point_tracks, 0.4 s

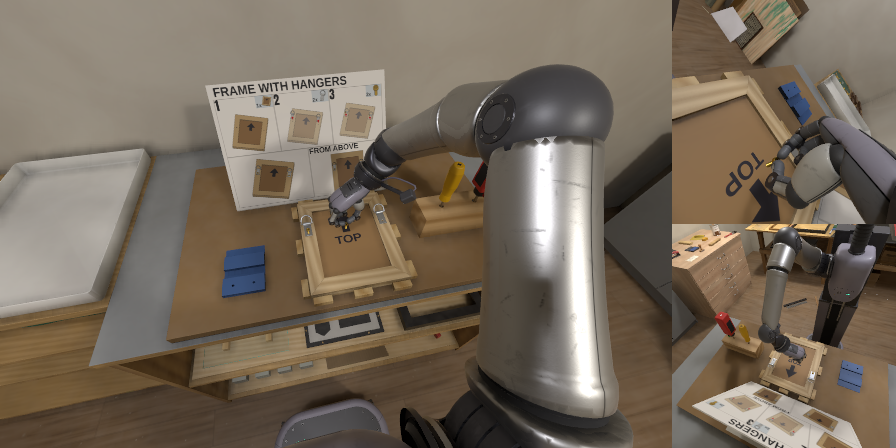R 20 0 617, 0 62 78, -94 28 -22, 0, tips 15 29 91, 16 46 92, 5 37 55, -8 35 50. Base. Head -12 52. Camera 577, 0 -62 -79
0: (345.7, 184.3, 0.523)
1: (347.9, 221.7, 0.619)
2: (339.7, 224.1, 0.615)
3: (0.015, 0.029, 0.091)
4: (0.016, 0.046, 0.092)
5: (0.005, 0.037, 0.055)
6: (-0.008, 0.035, 0.050)
base: (0.000, 0.000, 0.000)
head: (-0.208, 0.906)

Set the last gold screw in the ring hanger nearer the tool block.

0: (387.3, 173.2, 0.558)
1: (383.6, 210.1, 0.655)
2: (376.3, 212.7, 0.650)
3: (0.015, 0.033, 0.089)
4: (0.016, 0.043, 0.090)
